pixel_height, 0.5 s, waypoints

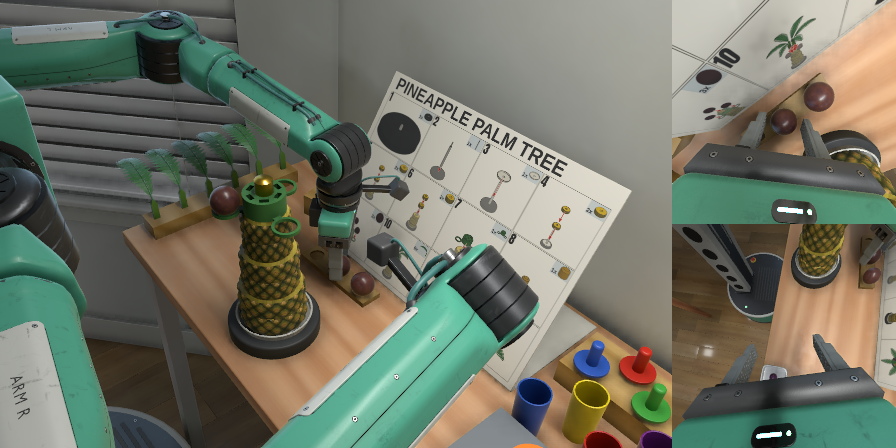R 37 563 457, -44 85 30, 56 0 83, 83. L 7 692 790, 0 100 0, -16 0 -99, 51. Camera 727, 0 61 79, 100 0 0

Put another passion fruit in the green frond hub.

R367371164500500500500 L338263029499500500497
